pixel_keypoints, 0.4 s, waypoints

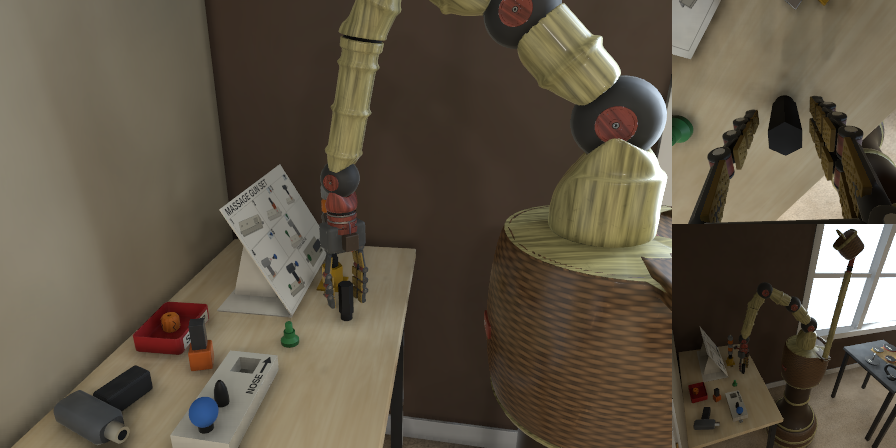R 21 164 1129, 5 94 34, 89 -19 41, 58. Base. Camera 1370, -4 -94 -35

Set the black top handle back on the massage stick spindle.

R506534501503608510514603492 B500500500
